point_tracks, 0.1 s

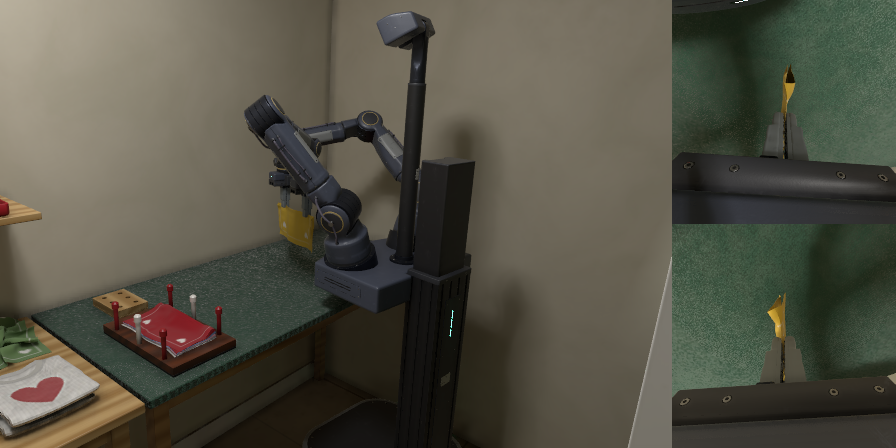R -187 -74 1849, -3 96 27, 85 -12 52, 2. L -100 -36 1720, -4 96 26, -85 11 -52, 2. Base. Camera 680, 4 -96 -27
0: (284.4, 170.7, 1.816)
1: (281.6, 203.3, 1.843)
2: (286.9, 202.7, 1.855)
10: (306.7, 177.8, 1.688)
11: (302.9, 212.7, 1.714)
12: (308.5, 212.1, 1.726)
base: (0.000, 0.000, 0.000)

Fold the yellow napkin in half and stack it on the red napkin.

0: (279.8, 170.8, 1.782)
1: (277.1, 204.1, 1.809)
2: (281.8, 203.4, 1.821)
10: (307.2, 177.7, 1.665)
11: (303.9, 213.2, 1.691)
12: (308.7, 212.4, 1.703)
